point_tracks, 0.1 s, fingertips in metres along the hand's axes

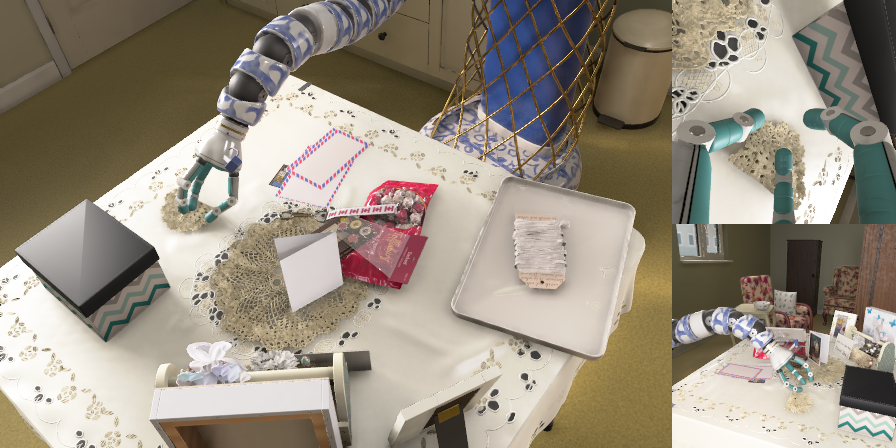R -261 -29 1167, -43 89 14, -90 -43 -1, 41, tips 0 -29 147, 25 14 146, -25 14 146. Camera 870, -9 -67 -74
0: (220.9, 149.0, 1.150)
1: (210.1, 214.5, 1.167)
2: (180.4, 200.3, 1.166)
3 thumb: (0.000, -0.029, 0.147)
4 index: (0.025, 0.014, 0.146)
5 middle: (-0.025, 0.014, 0.146)

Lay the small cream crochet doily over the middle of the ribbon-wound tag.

0: (215.8, 155.0, 1.162)
1: (204.5, 219.7, 1.178)
2: (175.1, 205.3, 1.179)
4 index: (0.025, 0.015, 0.147)
5 middle: (-0.026, 0.014, 0.147)
